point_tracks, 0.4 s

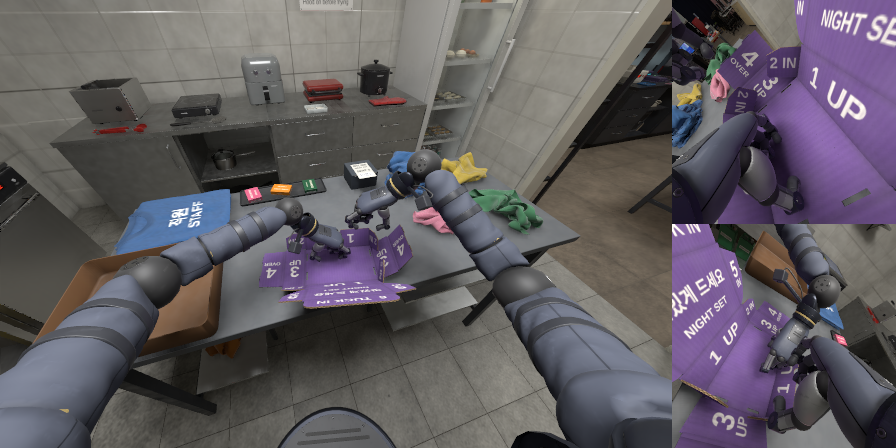R 87 17 628, -3 72 69, -100 -3 -1, 30, tips 16 16 107, 16 78 107, 6 44 74, -10 40 66, -21 39 60. L -16 112 713, 0 71 71, -100 4 -4, 36, tips 19 -10 109, 16 -77 111, 6 -44 74, -10 -40 66, -21 -39 59. Base. Camera 1419, 0 -72 -70
0: (372.2, 194.6, 0.545)
1: (374.7, 229.4, 0.628)
2: (357.1, 228.8, 0.628)
3: (0.016, 0.016, 0.107)
4: (0.016, 0.078, 0.107)
5: (0.006, 0.044, 0.074)
6: (-0.010, 0.040, 0.066)
7: (-0.021, 0.039, 0.060)
10: (329.1, 232.6, 0.628)
11: (321.1, 258.5, 0.712)
12: (338.6, 257.7, 0.714)
13: (0.019, -0.010, 0.109)
14: (0.016, -0.077, 0.111)
15: (0.006, -0.044, 0.074)
16: (-0.010, -0.040, 0.066)
17: (-0.021, -0.039, 0.059)
base: (0.000, 0.000, 0.000)

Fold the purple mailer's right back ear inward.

0: (350.1, 216.9, 0.596)
1: (356.8, 245.5, 0.680)
2: (340.6, 246.7, 0.678)
6: (-0.011, 0.040, 0.066)
7: (-0.021, 0.039, 0.059)
10: (313.8, 226.6, 0.605)
11: (302.9, 255.4, 0.684)
12: (329.3, 252.7, 0.693)
13: (0.016, 0.005, 0.125)
14: (0.017, -0.097, 0.127)
15: (0.006, -0.044, 0.073)
